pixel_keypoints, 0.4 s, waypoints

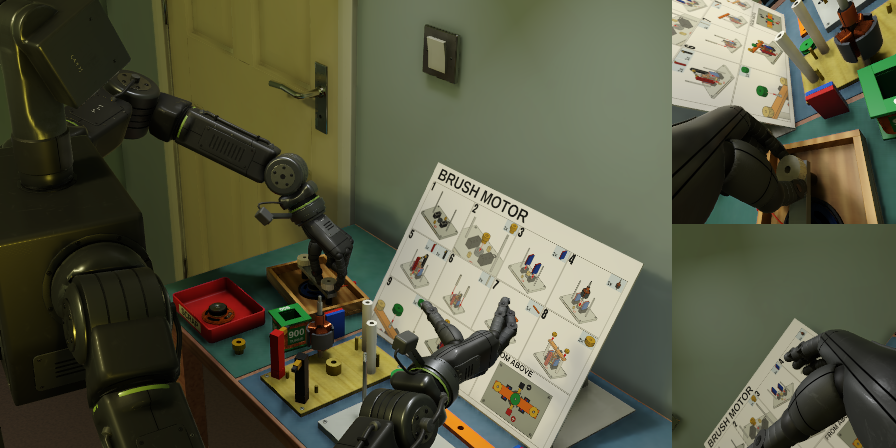R 165 105 1196, -2 -59 81, 100 -1 1, 81, tips 13 -10 103, 18 89 104, 3 90 105, -11 90 102, -24 88 86. L -12 100 1637, -1 88 47, -84 -27 47, 10, tips 14 -23 104, 13 -55 105, 5 -37 53, -8 -34 48, -18 -34 43. Base. Camera 884, 0 -89 -45

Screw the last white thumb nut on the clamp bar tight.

R642724500590623500669621500 L493495501492583500495592498t500482494i503519493m500500500r500500500l501501501 B500500500
